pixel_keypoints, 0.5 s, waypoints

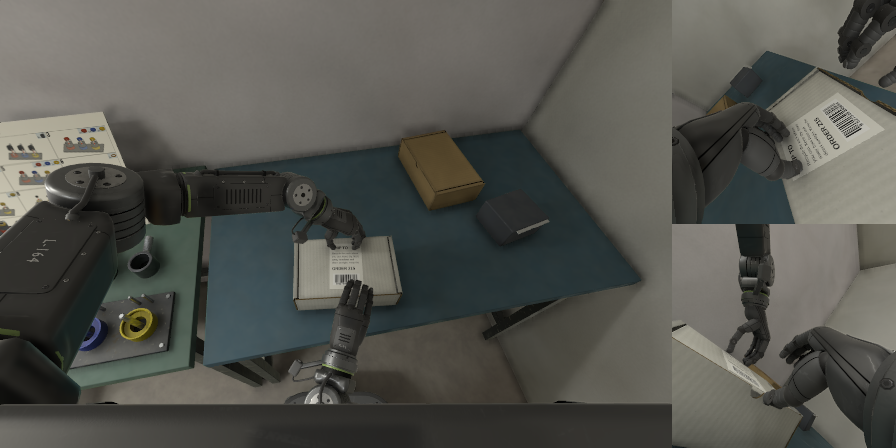R 31 149 615, 24 -41 88, 14 -88 -45, 50, tips 12 7 105, 18 70 106, 4 69 106, -11 68 102, -24 73 92. L 18 50 703, 1 61 79, -100 5 -3, 37, tips 14 -15 104, 18 -64 106, 4 -65 105, -10 -66 103, -23 -67 92. Base. Head 0 56. Camera 703, 0 -56 -83

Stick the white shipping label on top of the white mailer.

R537725394540671427551613397t501482498i500520499m500520499r500522500l500514494 L508508472494555476521552476t499502500i500499500m500499500r500500500 B500500500
